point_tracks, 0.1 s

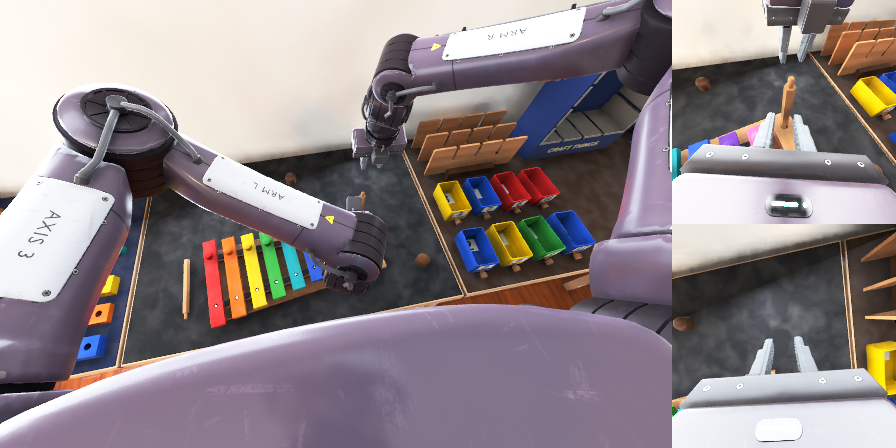R 89 -154 668, -2 26 96, 100 -8 5, 30. L 51 -18 600, 16 -44 88, 98 16 -9, 26. Base. Camera 1369, 0 -49 -87
0: (379.1, 134.4, 0.553)
1: (360.6, 162.9, 0.667)
2: (380.1, 161.5, 0.670)
10: (352.2, 241.6, 0.494)
11: (367.4, 216.5, 0.598)
12: (347.5, 213.3, 0.602)
base: (0.000, 0.000, 0.000)

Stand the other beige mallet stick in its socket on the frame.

0: (378.8, 134.6, 0.553)
1: (360.4, 163.0, 0.668)
2: (379.9, 161.7, 0.670)
10: (350.3, 247.5, 0.486)
11: (364.1, 221.3, 0.592)
12: (342.6, 218.9, 0.595)
